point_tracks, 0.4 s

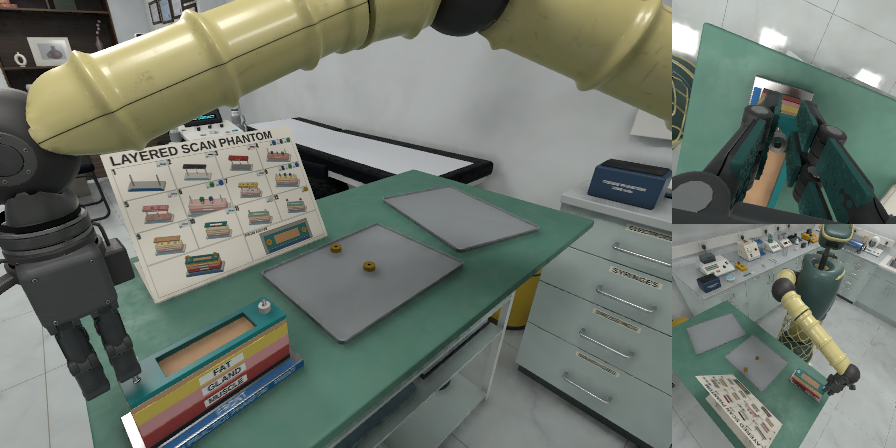R -242 148 365, 2 89 45, -69 -32 65, 16. Camera 431, -2 -90 -44
0: (63.5, 268.8, 0.311)
1: (109.8, 373.9, 0.354)
2: (101.1, 354.0, 0.377)

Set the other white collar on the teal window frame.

0: (65.5, 274.2, 0.314)
1: (109.4, 373.2, 0.361)
2: (104.5, 362.1, 0.374)
